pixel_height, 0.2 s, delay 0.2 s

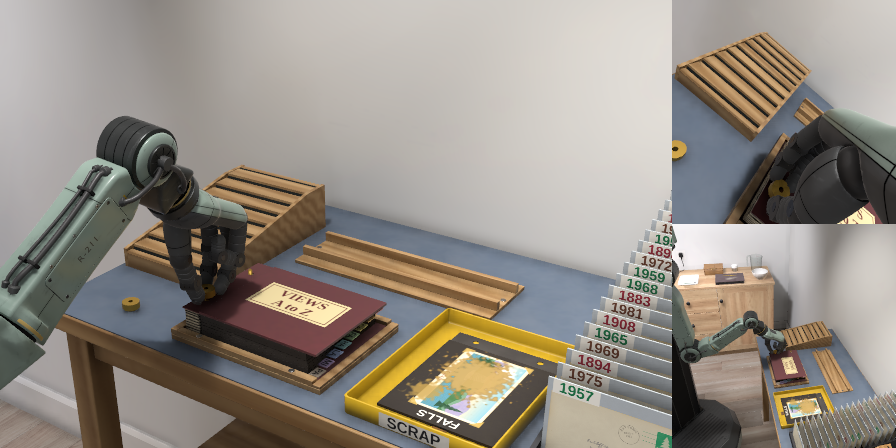R -183 597 1146, 0 100 1, 49 -1 87, 14, tips 19 40 148, 31 74 149, 8 73 149, -14 51 67. Base. Camera 666, -1 41 91, 100 2 0

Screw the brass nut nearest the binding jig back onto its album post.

R203285067500541500486t502512497i498493498m500496499r500500500 B500500500
